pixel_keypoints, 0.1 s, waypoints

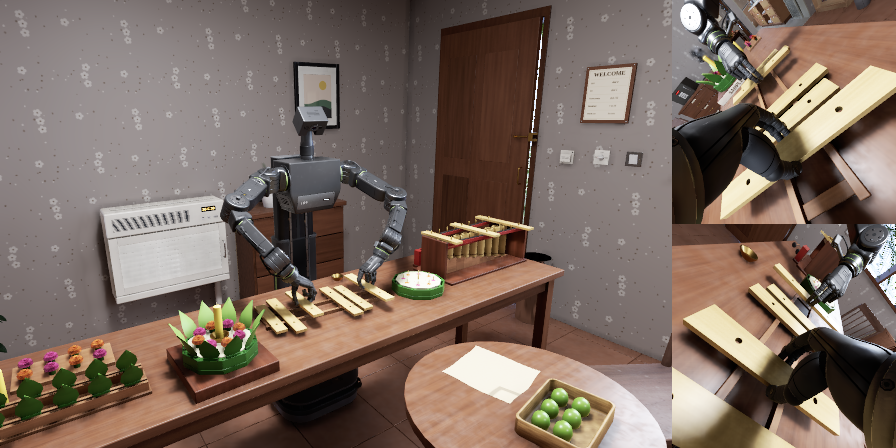R -118 277 1541, 2 97 25, 86 -14 48, 35, tips 13 16 104, 20 63 105, 5 63 105, -8 34 51, -18 34 46. L 123 236 1674, 2 97 25, 86 -14 48, 35, tips 13 -15 104, 20 -63 105, 6 -63 105, -8 -34 51, -17 -33 46. Base. Camera 1488, -1 -97 -25

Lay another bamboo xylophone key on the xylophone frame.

R479549513476598515485594510t501514497i499492499m500492498r500500499l500500499 L541528512545570510536573514t501485497i499507499m500508498r499500498l500500499 B500499500
